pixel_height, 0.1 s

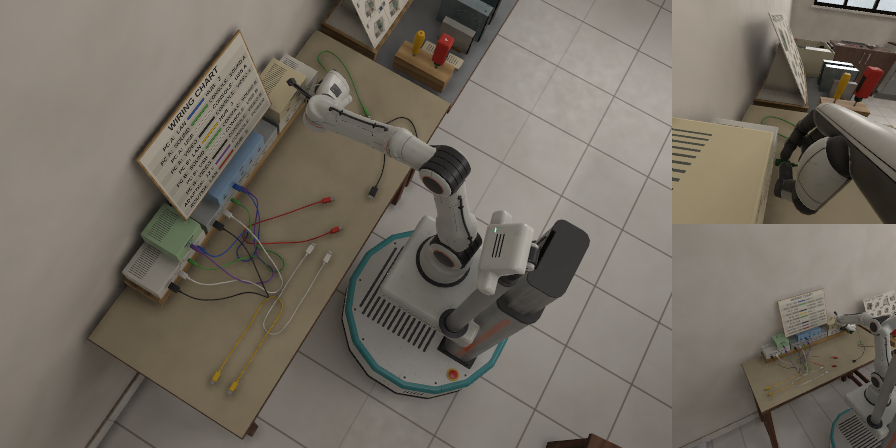R 40 1911 1102, -34 89 31, 67 0 74, 0, tips 21 54 154, 27 79 157, 9 64 89, -14 61 79, -32 59 72. Base. Camera 1973, 5 94 33, 100 -6 0

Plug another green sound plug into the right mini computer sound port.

R312090061500502500501t509525485i505474482m500500500r500500500l501500500 B500500500
